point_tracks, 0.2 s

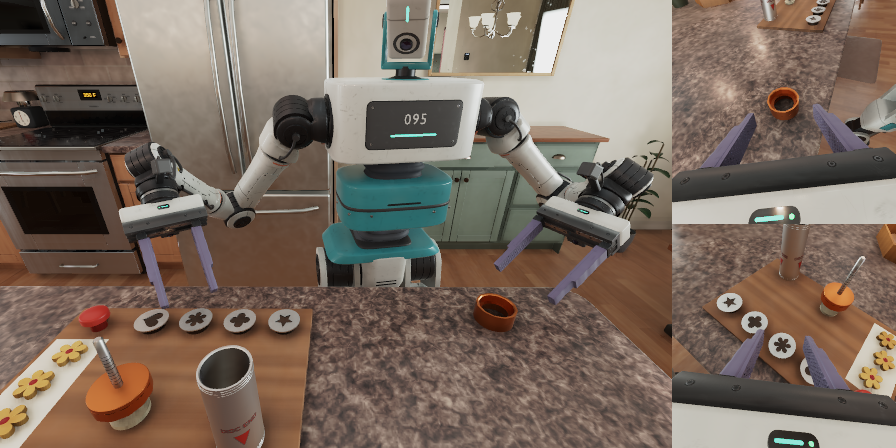R -246 114 530, 40 89 -24, -84 24 -49, 65. L 343 98 571, -71 70 -4, -44 -40 80, 94. Base. Camera 411, 0 -89 -45
0: (168.4, 227.5, 0.559)
1: (213.8, 282.8, 0.551)
2: (159.6, 300.6, 0.509)
10: (571.3, 230.7, 0.575)
11: (498.5, 261.5, 0.616)
12: (557.5, 296.1, 0.525)
base: (0.000, 0.000, 0.000)

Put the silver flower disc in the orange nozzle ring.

0: (171.4, 238.9, 0.559)
1: (216.9, 294.5, 0.550)
2: (162.8, 313.2, 0.509)
10: (571.3, 230.8, 0.575)
11: (498.5, 261.5, 0.616)
12: (557.5, 296.2, 0.525)
